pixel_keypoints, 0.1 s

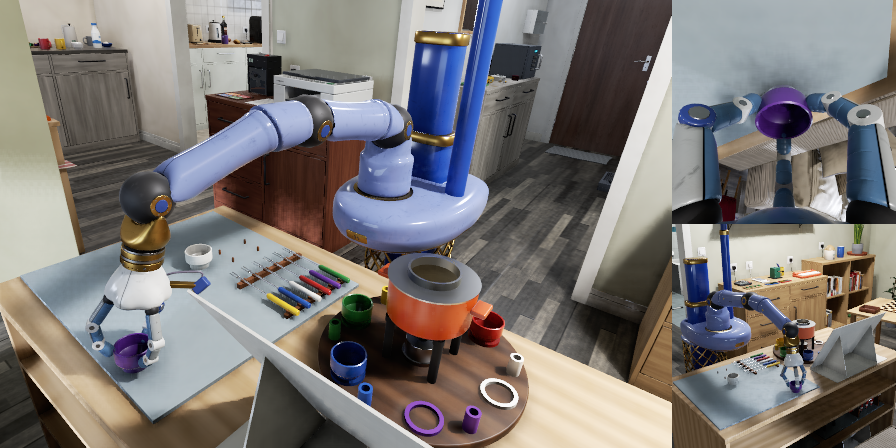R -321 196 676, -23 93 30, -14 27 -95, 51, tips 0 -34 145, 29 17 145, -28 16 145. Base. Camera 531, 6 -90 -44

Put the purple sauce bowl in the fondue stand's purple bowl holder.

R305582499308668489287697510t500520494i476487490m523487490
